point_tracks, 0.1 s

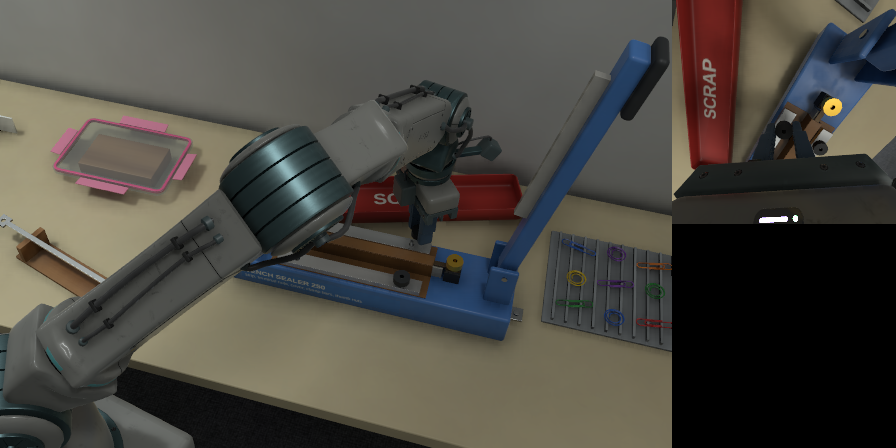R 127 7 1130, -1 67 74, 33 70 -63, 23. Base. Camera 951, 2 -66 -75
0: (427.6, 170.1, 1.041)
1: (413.8, 217.7, 1.144)
2: (425.4, 238.1, 1.117)
base: (0.000, 0.000, 0.000)

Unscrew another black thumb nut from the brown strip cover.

0: (433.9, 170.8, 1.038)
1: (425.9, 223.5, 1.134)
2: (425.2, 233.4, 1.121)
